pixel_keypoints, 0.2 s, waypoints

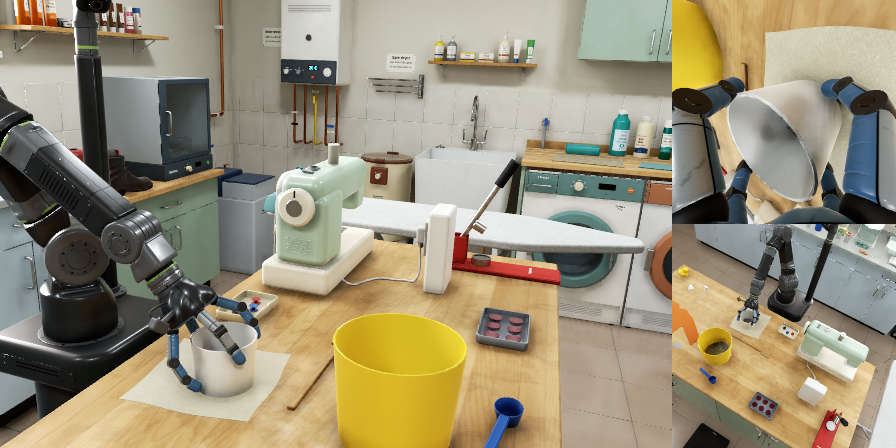R -185 223 964, 58 81 12, -46 20 87, 117, tips 0 -67 146, 64 0 147, -1 66 146, -63 2 146. Camera 529, 3 -96 -27

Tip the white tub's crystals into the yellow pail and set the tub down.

R346609499403693497378695501t500499500i502500500m500502500r499500500
